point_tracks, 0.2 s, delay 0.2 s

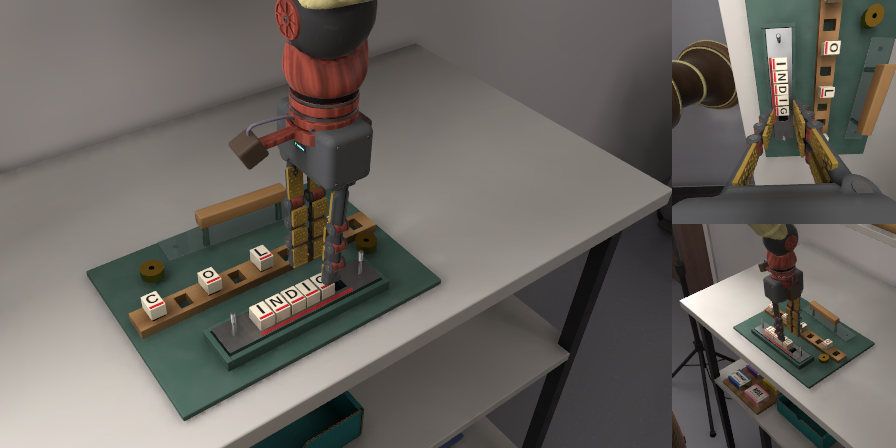R -18 34 772, -4 77 64, -59 -53 61, 31. Camera 597, 3 -77 -64
0: (321.3, 163.2, 0.695)
1: (332.4, 268.1, 0.756)
2: (305.3, 241.9, 0.787)

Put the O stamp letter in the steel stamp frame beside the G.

0: (248.7, 139.6, 0.682)
1: (266.2, 248.6, 0.743)
2: (241.3, 222.8, 0.774)
